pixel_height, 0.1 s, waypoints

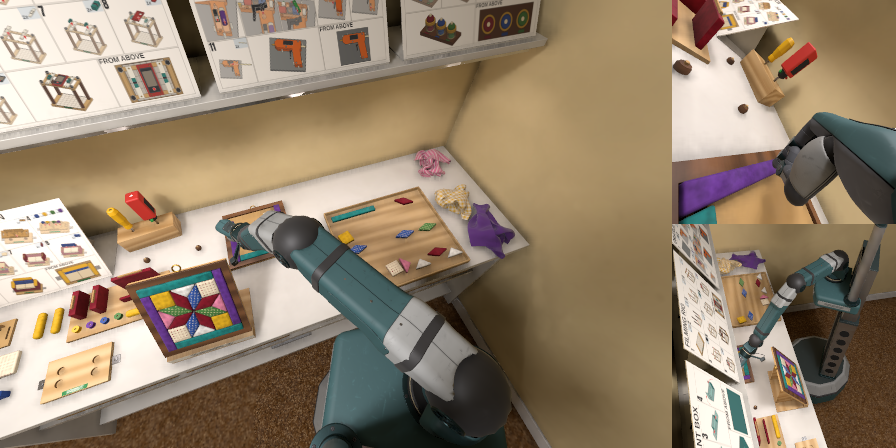R -386 841 518, -16 94 31, -81 -30 49, 0, tips 21 44 81, 17 47 124, 6 44 75. Base. Head 9 56. Camera 896, 0 83 56, 100 0 0

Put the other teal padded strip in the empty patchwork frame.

R231235053494513521500t500500500i500503501m500500501 B500500500 E504500
